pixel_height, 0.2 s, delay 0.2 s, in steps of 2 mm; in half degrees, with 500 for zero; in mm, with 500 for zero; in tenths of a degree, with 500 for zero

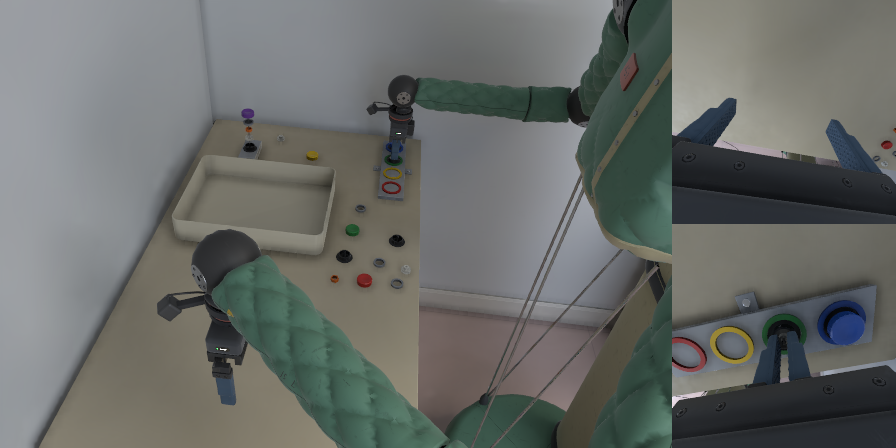R 220 965 1447, -1 100 0, 12 0 99, 10. L -114 727 516, 0 100 0, 12 0 99, 110. Base. Camera 1803, 3 65 76, 100 -4 0

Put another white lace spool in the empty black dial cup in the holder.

R394153418500500500514 L238361538 B500500500
